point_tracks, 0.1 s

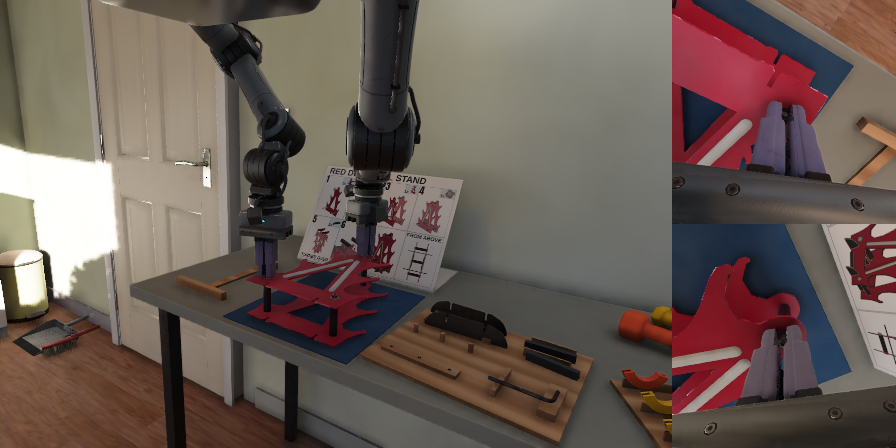R 70 63 1038, -4 97 23, 78 -12 62, 8. L -141 93 876, -3 97 24, -96 -9 25, 7. Base. Camera 400, 4 -97 -24
0: (366.9, 200.0, 1.010)
1: (359.8, 249.7, 1.029)
2: (368.4, 247.9, 1.047)
10: (265.3, 211.0, 0.848)
11: (259.6, 267.7, 0.880)
12: (272.0, 269.2, 0.873)
base: (0.000, 0.000, 0.000)

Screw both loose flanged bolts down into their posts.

0: (366.8, 199.5, 1.011)
1: (360.6, 248.8, 1.033)
2: (367.3, 247.7, 1.045)
10: (265.0, 210.6, 0.847)
11: (261.2, 267.4, 0.878)
12: (269.8, 268.8, 0.872)
